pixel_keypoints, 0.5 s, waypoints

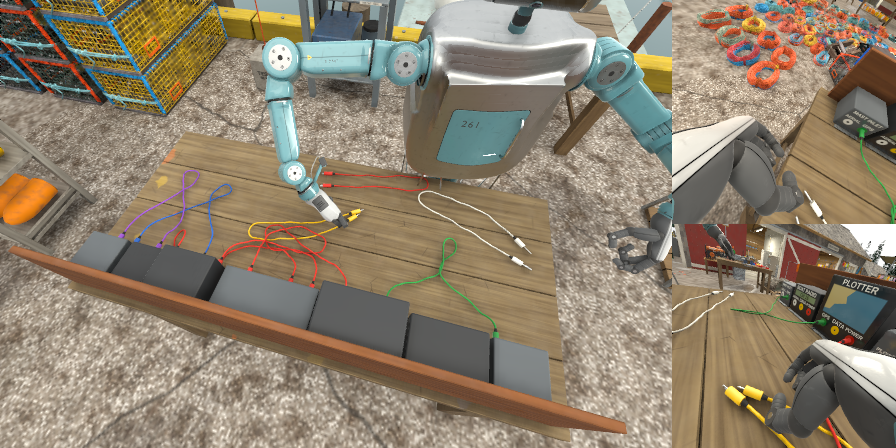R 19 -21 957, 43 28 86, 46 75 -47, 10, tips 18 29 106, 18 65 107, 6 43 74. L 675 74 741, -81 27 53, -36 -93 -8, 14, tips 17 -26 106, 17 -68 108, 7 -43 74. Base. Camera 1672, -3 -51 -86

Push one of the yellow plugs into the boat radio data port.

R501477545512486543518499540t500499501i499501501m499500500 L837525499766531499771554500t500500500i500499500m500500500 B500500500
